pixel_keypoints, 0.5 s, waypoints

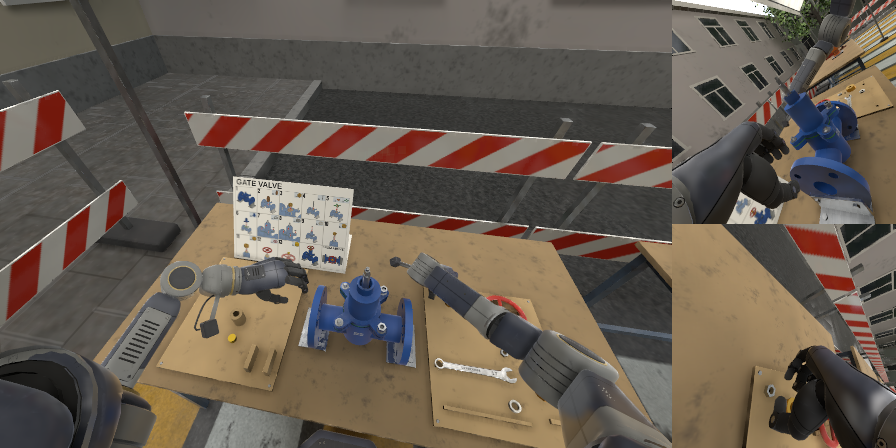R 327 215 828, 23 80 55, 61 -56 56, 15, tips 18 26 107, 17 68 108, 7 44 74, -10 40 66, -21 39 60. L -102 166 612, 43 53 73, -84 53 11, 40, tips 15 -19 124, 21 -74 125, 4 -74 125, -12 -75 122, -28 -77 109. Base. Camera 1491, 0 -71 -70

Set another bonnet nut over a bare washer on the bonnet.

R599561523594606520599600508t500500500i500501499m500500500r500501499l500500500 L424573501447610500465594502t500500499i500500500m500500500r500500500l500500500 B500500500
